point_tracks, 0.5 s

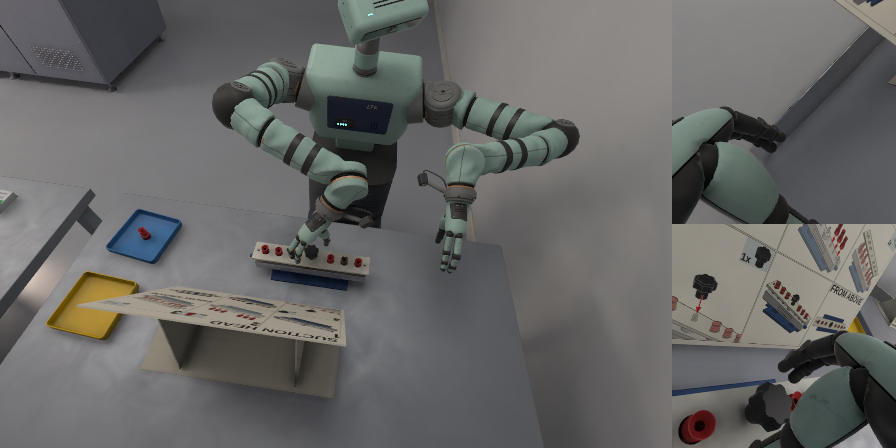R -59 63 748, -6 58 81, -84 41 -35, 70, tips 13 -2 105, 20 80 105, 5 80 105. L 234 63 685, -11 83 54, 9 -53 84, 81, tips 13 10 103, 20 -89 104, 5 -89 105. Base. Camera 1611, 6 -58 -81
0: (310.3, 219.9, 0.651)
1: (326.4, 241.2, 0.764)
2: (293.9, 257.7, 0.732)
3: (0.013, -0.002, 0.105)
4: (0.020, 0.080, 0.105)
5: (0.005, 0.080, 0.105)
10: (459.3, 204.6, 0.621)
11: (437.3, 238.7, 0.728)
12: (446.2, 266.7, 0.643)
13: (0.013, 0.010, 0.103)
14: (0.020, -0.089, 0.104)
15: (0.005, -0.089, 0.105)
base: (0.000, 0.000, 0.000)

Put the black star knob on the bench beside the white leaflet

0: (310.6, 220.3, 0.651)
1: (319.7, 241.0, 0.764)
2: (301.9, 258.6, 0.733)
3: (0.013, 0.011, 0.105)
4: (0.020, 0.065, 0.105)
5: (0.005, 0.065, 0.105)
10: (459.6, 204.7, 0.621)
11: (437.5, 238.8, 0.728)
12: (446.5, 266.8, 0.643)
14: (0.019, -0.089, 0.104)
